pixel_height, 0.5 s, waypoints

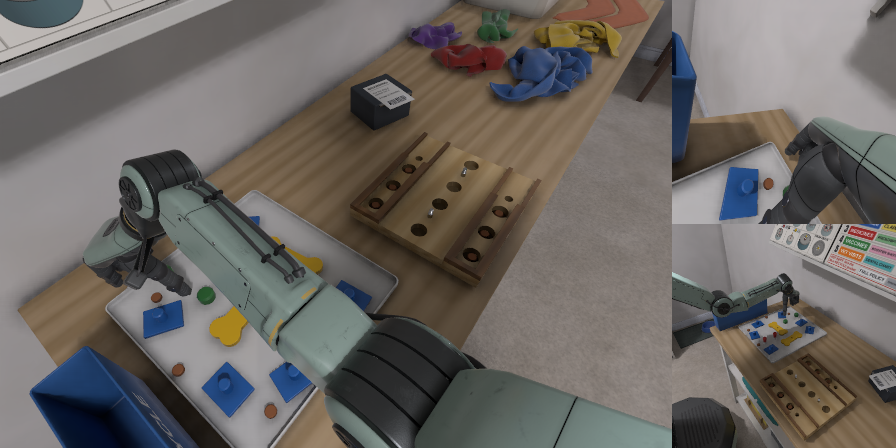R -335 518 298, 0 100 0, -99 0 16, 74, tips 20 -10 148, 20 114 152, 8 52 90, -13 49 79. Base. Camera 573, -2 78 63, 100 3 0

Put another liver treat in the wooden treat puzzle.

R145280056499483500475t500520500i500487497m500500499r500500500 B500500500
